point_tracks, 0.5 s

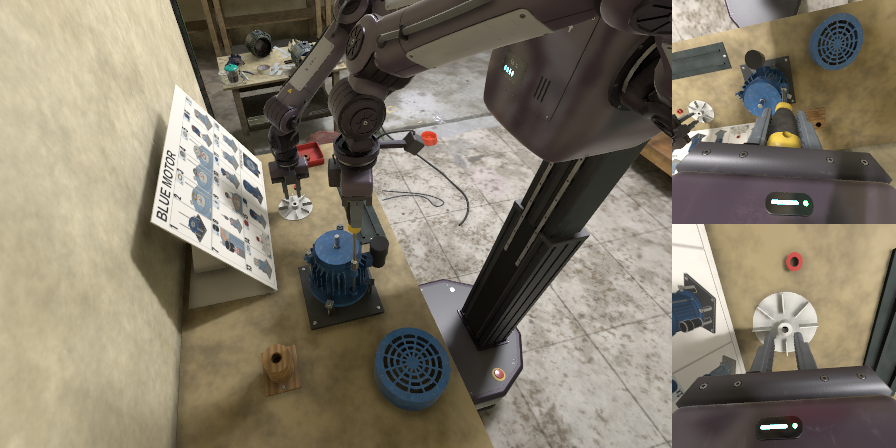R -136 -94 1097, 2 67 75, 97 -19 14, 26. L 37 -20 633, 5 66 75, -3 75 -66, 32. Base. Camera 821, -3 -66 -75
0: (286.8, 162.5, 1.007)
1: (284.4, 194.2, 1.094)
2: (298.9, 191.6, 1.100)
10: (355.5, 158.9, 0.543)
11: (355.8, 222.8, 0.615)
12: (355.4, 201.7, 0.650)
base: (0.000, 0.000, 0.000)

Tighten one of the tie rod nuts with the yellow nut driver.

0: (286.7, 162.5, 1.007)
1: (284.3, 194.3, 1.093)
2: (298.9, 191.6, 1.100)
10: (355.3, 161.9, 0.542)
11: (349.3, 216.2, 0.630)
12: (359.6, 213.3, 0.634)
